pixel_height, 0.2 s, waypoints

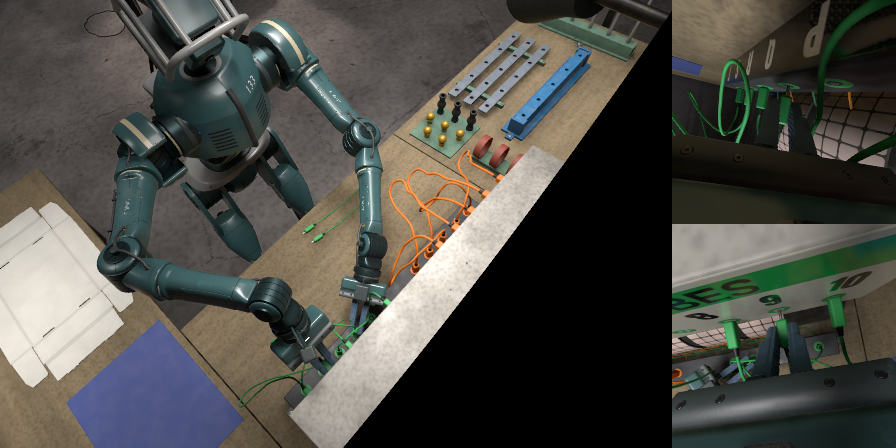R -100 865 181, 36 86 -35, -69 0 -72, 11. L -46 1053 308, -23 49 -84, 96 0 -27, 11. Base. Camera 1134, -8 86 50, 100 9 0

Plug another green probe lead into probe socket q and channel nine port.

R332369270500500498489 L356329066503500499489 B500501500
